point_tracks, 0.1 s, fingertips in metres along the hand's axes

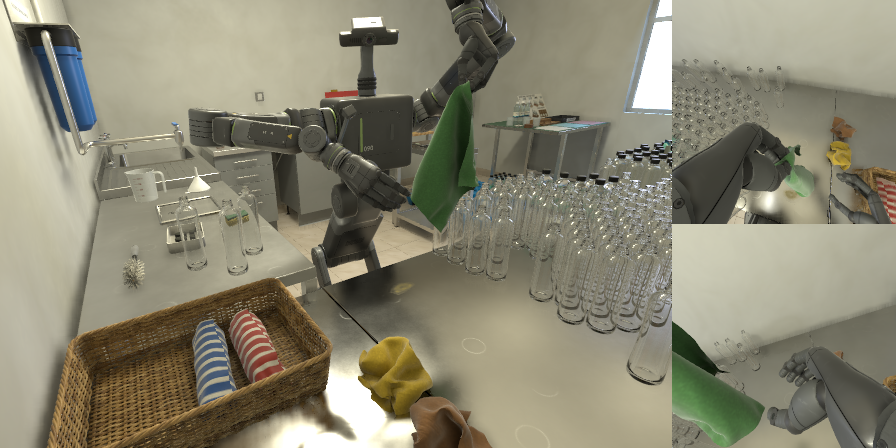R 142 -77 813, 83 41 36, 19 41 -89, 46, tips 15 17 125, 21 78 126, 4 78 126, -13 78 122, -27 81 110. L 277 -300 783, -47 87 14, -84 -49 24, 0, tips 16 -49 121, 22 -57 127, 5 -51 125, -13 -48 122, -28 -50 110. Base. Camera 604, -4 -92 -38
0: (354.7, 164.1, 0.769)
1: (392.8, 184.5, 0.842)
2: (402.9, 193.9, 0.783)
3 thumb: (0.015, 0.017, 0.125)
4 index: (0.021, 0.078, 0.126)
5 middle: (0.004, 0.078, 0.126)
6 ring: (-0.013, 0.078, 0.122)
7 little: (-0.027, 0.081, 0.110)
10: (490.1, 34.2, 0.766)
11: (457.1, 84.4, 0.785)
12: (465.5, 88.0, 0.780)
13 thumb: (0.016, -0.049, 0.121)
14 index: (0.022, -0.057, 0.127)
15 middle: (0.005, -0.051, 0.125)
16 ring: (-0.013, -0.048, 0.122)
17 little: (-0.028, -0.050, 0.110)
base: (0.000, 0.000, 0.000)

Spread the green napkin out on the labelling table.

0: (354.7, 164.1, 0.769)
1: (392.8, 184.6, 0.842)
2: (402.9, 194.0, 0.783)
6 ring: (-0.013, 0.079, 0.122)
13 thumb: (0.019, -0.069, 0.110)
14 index: (0.020, -0.037, 0.118)
15 middle: (0.005, -0.045, 0.121)
base: (0.000, 0.000, -0.001)
